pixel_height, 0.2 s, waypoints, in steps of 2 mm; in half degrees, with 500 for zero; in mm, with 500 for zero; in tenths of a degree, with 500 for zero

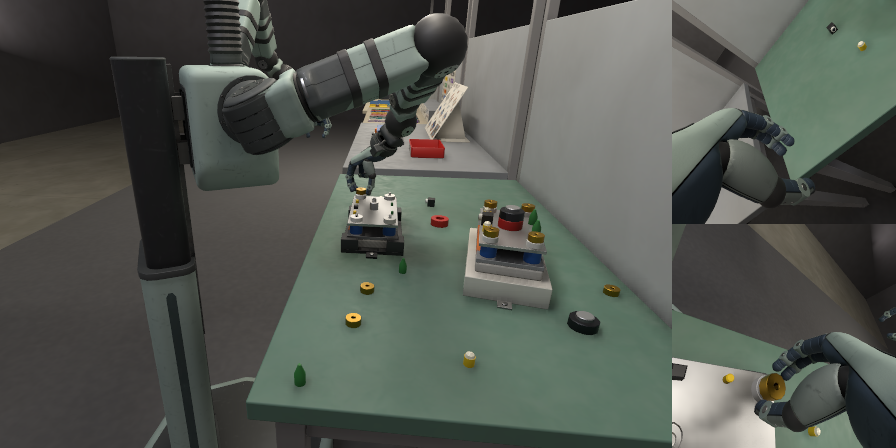R 65 307 1014, 0 100 1, -74 -1 68, 33, tips 12 17 104, 20 62 105, 5 63 105, -8 34 56. L -63 232 1372, 1 100 0, -100 0 -3, 37, tips 12 -15 105, 20 -64 105, 5 -64 105, -8 -34 55. Base. Camera 1248, 0 37 93, 100 -1 0

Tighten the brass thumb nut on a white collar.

R360188470500443500497t500502500i500498500m500496500r500500499 L315133508500500500501t500500500i501500501m500500500r500500499 B500500501
